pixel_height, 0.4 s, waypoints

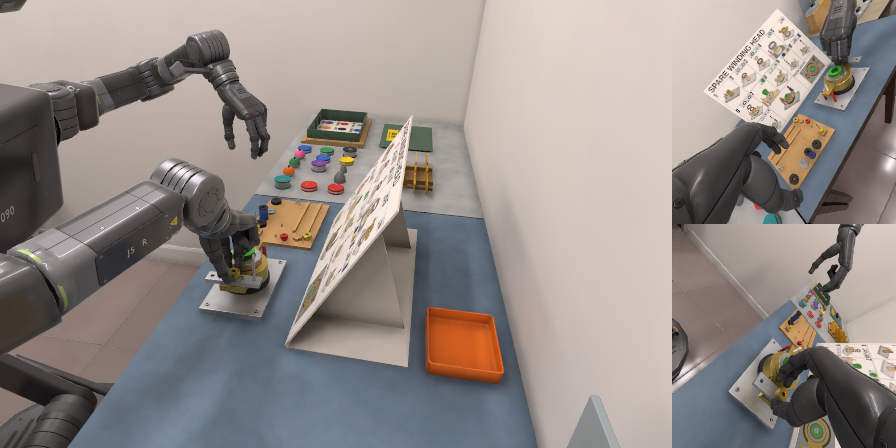R -160 451 625, 13 99 1, 5 -2 100, 22, tips 15 28 125, 24 66 125, 7 66 125, -10 40 66, -21 39 60. L -192 371 976, 0 100 0, -82 0 57, 61, tips 15 -9 124, 24 -85 126, 6 -85 125, -10 -40 66, -21 -40 59. Base. Camera 533, 2 50 87, 100 -3 0

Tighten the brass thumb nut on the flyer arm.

R230269081500440499501t499500500i500499500m500499500r500500500l501500499 L243147162499502500500t500500500i500500500m500500500r500500499l499500499 B500500500
